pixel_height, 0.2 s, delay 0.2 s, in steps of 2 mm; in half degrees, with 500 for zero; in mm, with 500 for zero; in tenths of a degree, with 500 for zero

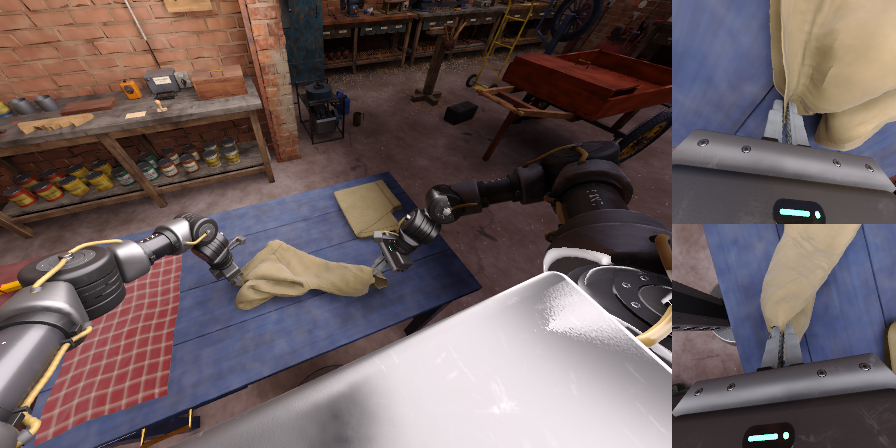R 124 637 330, -46 88 -14, -29 0 96, 4. L -354 743 348, 0 100 0, 73 -1 -68, 7. Base. Camera 1546, 0 78 63, 100 0 0

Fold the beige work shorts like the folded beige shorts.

R373273443500500500540 L231270429500500500495 B500500500
